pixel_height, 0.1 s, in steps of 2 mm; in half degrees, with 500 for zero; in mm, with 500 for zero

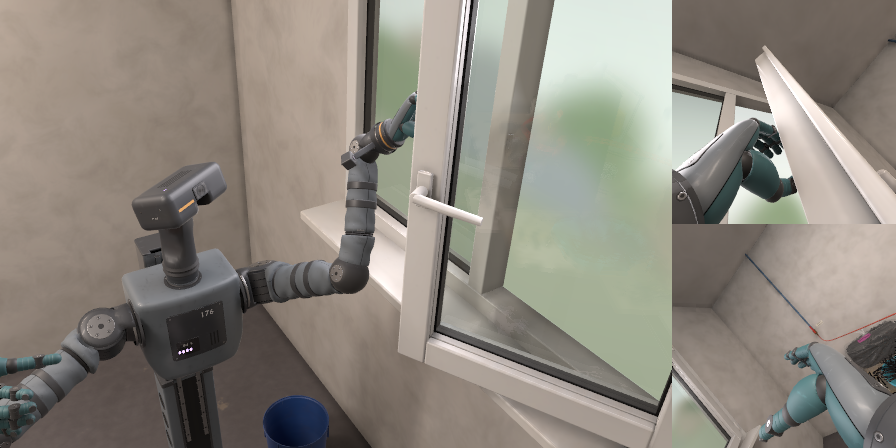R -401 607 607, 99 -2 14, 13 -30 -95, 96, tips 15 -12 123, 21 106 124, 4 106 125, -13 107 122, -28 104 102. L 212 395 1025, 83 -2 -56, 2 100 -1, 42, tips 15 -19 124, 20 -76 125, 4 -75 125, -12 -76 122, -28 -78 109. Camera 2011, 0 51 86, 100 -1 0

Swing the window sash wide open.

R037378702500500500500 L438130807501504500499t500500500i501501500m501501500r500500500l500500500
